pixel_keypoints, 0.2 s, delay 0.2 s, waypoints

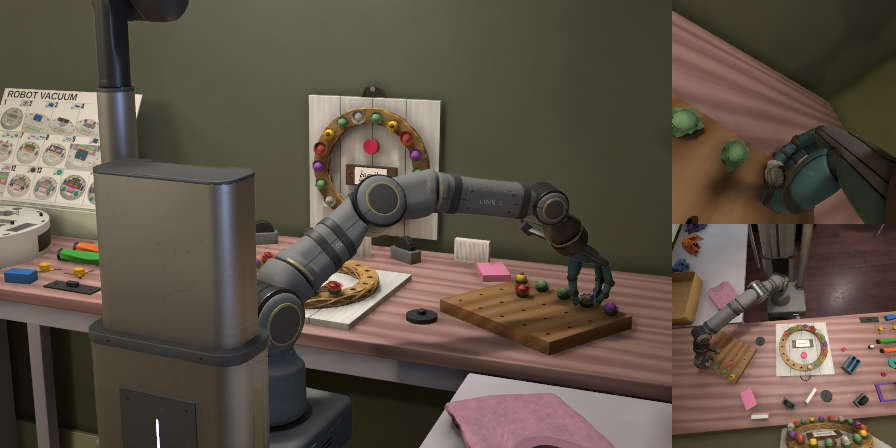R 459 134 1716, 0 97 25, 94 -9 33, 31, tips 13 17 104, 20 60 106, 5 60 106. Base. Camera 1381, 0 -97 -25

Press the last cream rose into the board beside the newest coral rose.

R748470493737568494750564492t501518496i499490498m500490497 B500500500
